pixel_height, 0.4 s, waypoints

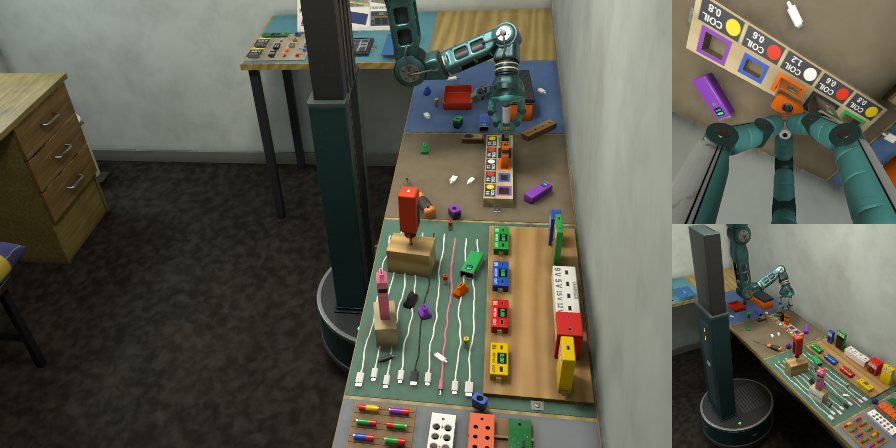R 363 999 1658, 3 100 -5, 20 4 98, 6, tips 0 -10 152, 10 6 152, -11 6 152. Base. Camera 1148, -6 61 79, 99 10 0

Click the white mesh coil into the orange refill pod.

R505136125501499500494t500510495i485491491m513493493 B500500500
